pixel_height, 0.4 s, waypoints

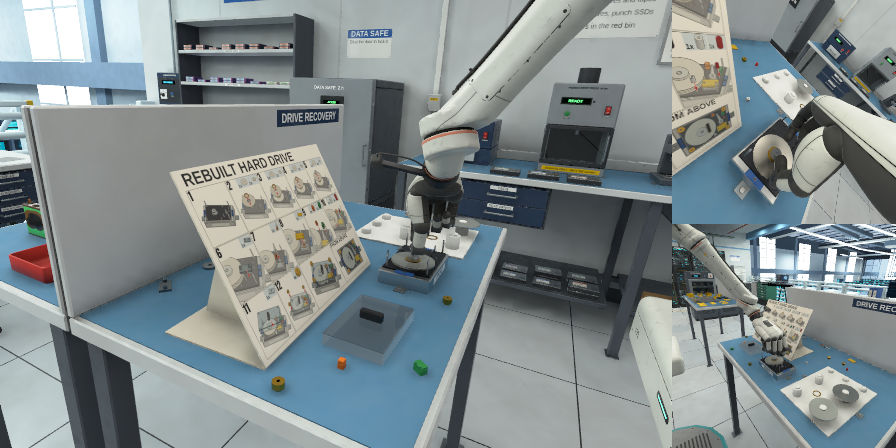R 183 308 801, -1 100 4, 17 -4 99, 17, tips 24 40 155, 24 94 157, 9 61 105, -14 57 93, -31 56 84. Base. Camera 369, 1 31 95, 100 -4 0

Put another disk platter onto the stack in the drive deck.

R427224099495487500499t500499500i500500500m500500500r500500500l500500500
